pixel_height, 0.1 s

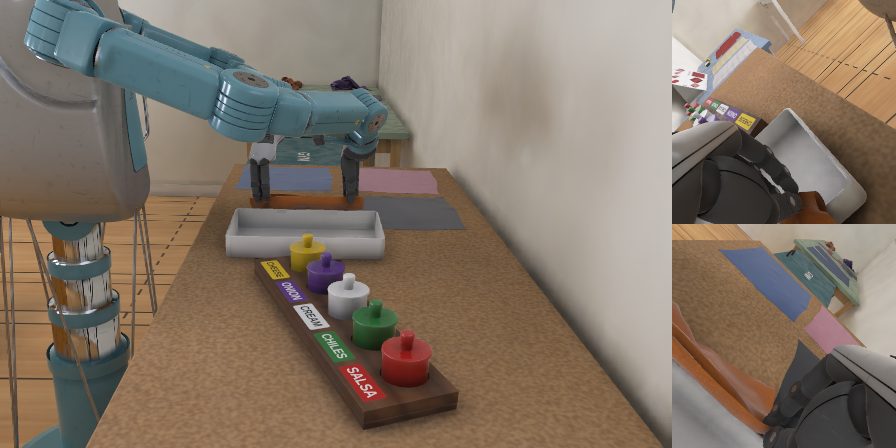R 40 382 1309, 0 100 0, -2 0 100, 0, tips 14 40 123, 21 50 125, 4 55 123. L -146 380 1304, 0 100 0, -2 0 100, 0, tips 17 -49 122, 21 -63 124, 3 -51 125. Base. Camera 458, 1 32 95, 100 -3 0

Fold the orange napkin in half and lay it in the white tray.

R350199074500500500500t504522490i497481491m500498499 L259197076500500500500t501483491i499511496m501508496 B500500500
